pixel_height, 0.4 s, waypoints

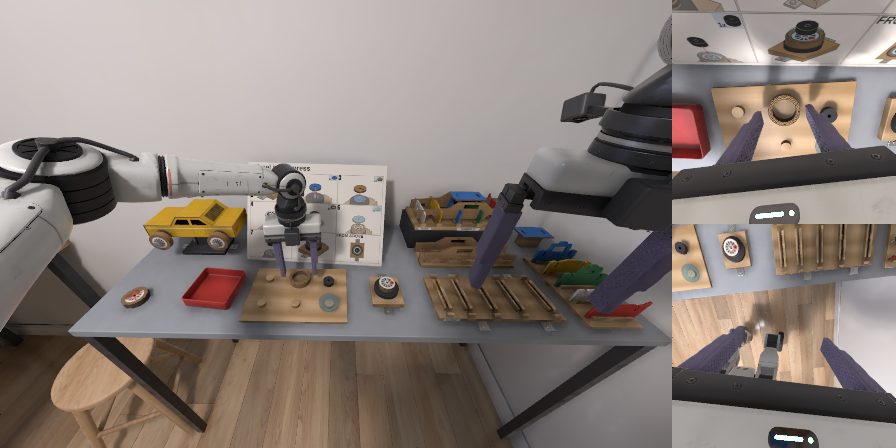R 256 230 188, 0 100 0, 96 0 -27, 128. L -101 451 427, 0 100 -1, 100 0 8, 72. Base. Camera 500, 0 57 82, 100 0 0

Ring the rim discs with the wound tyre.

R536286271 L299275026501500500500 B500500500
